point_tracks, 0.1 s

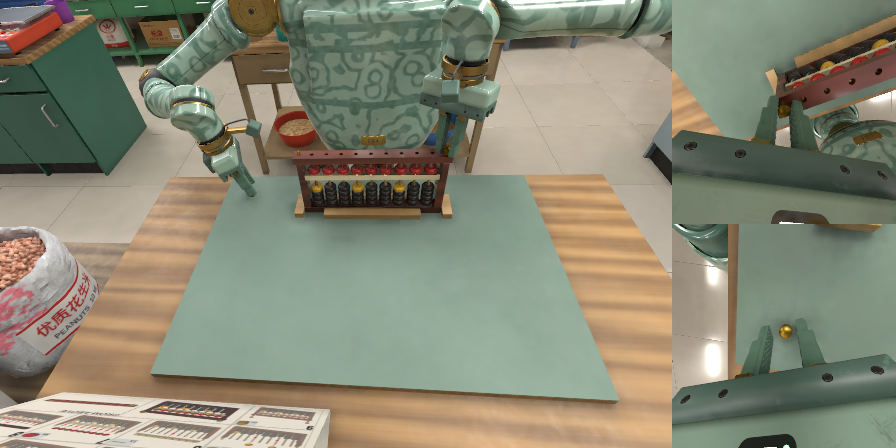R -196 -88 820, 32 59 74, 27 69 -67, 29. L 200 -138 649, 2 74 68, -77 -42 48, 15. Base. Camera 563, -8 -68 -73
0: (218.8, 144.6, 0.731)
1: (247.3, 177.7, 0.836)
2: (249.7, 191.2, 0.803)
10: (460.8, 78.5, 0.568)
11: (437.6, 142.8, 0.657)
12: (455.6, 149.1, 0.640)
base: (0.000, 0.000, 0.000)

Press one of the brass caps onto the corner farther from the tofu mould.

0: (220.5, 148.8, 0.738)
1: (248.4, 181.2, 0.843)
2: (250.8, 194.7, 0.811)
10: (460.9, 79.2, 0.567)
11: (441.3, 144.6, 0.654)
12: (451.6, 148.2, 0.644)
